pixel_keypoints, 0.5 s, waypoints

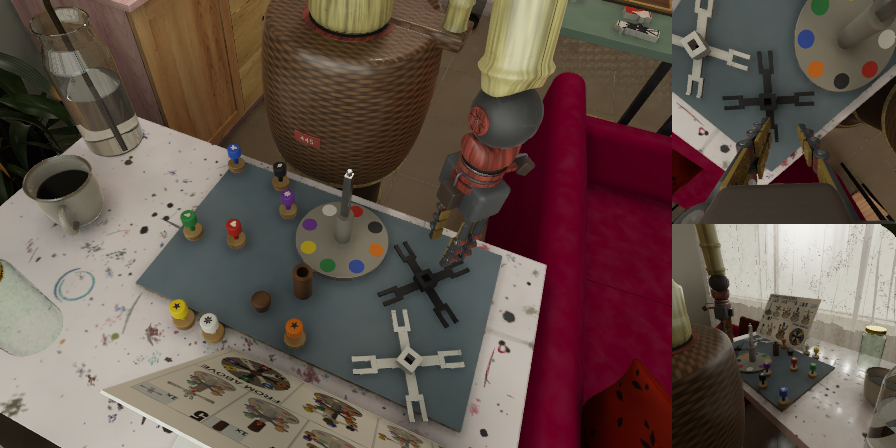R 188 32 739, -5 59 81, -40 -75 52, 42. Camera 680, 5 -59 -80

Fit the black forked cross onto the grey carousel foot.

R613493472605579475585535476
